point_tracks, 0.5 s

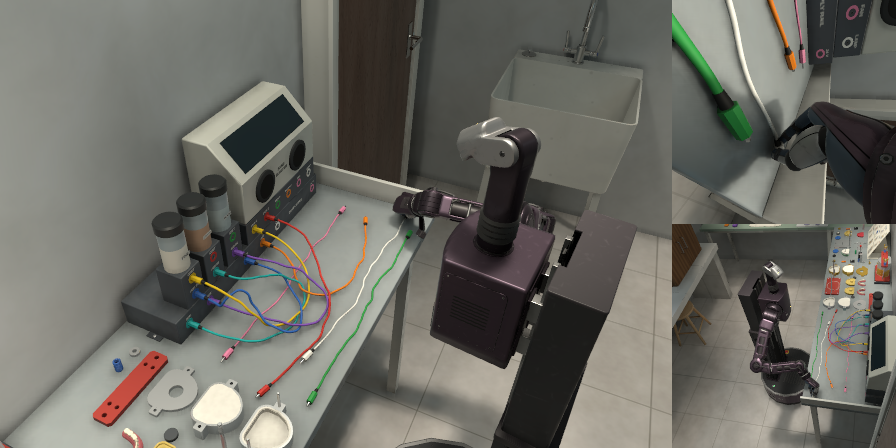R 214 -27 1652, 31 25 92, -87 -31 38, 0, tips 13 31 104, 13 50 106, 5 37 56, -8 34 50, -17 33 46. Base. Camera 1012, 0 -79 -62
0: (398.8, 202.5, 1.542)
1: (410.3, 215.0, 1.649)
2: (403.9, 212.9, 1.656)
3: (0.013, 0.031, 0.104)
4: (0.013, 0.050, 0.106)
5: (0.005, 0.037, 0.056)
6: (-0.008, 0.034, 0.050)
7: (-0.017, 0.033, 0.046)
base: (0.000, 0.000, 0.000)

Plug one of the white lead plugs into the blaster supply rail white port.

0: (396.9, 197.9, 1.515)
1: (408.4, 210.9, 1.621)
2: (402.0, 208.9, 1.629)
3: (0.015, 0.046, 0.098)
4: (0.017, 0.030, 0.098)
5: (0.005, 0.038, 0.053)
6: (-0.009, 0.035, 0.047)
7: (-0.018, 0.034, 0.043)
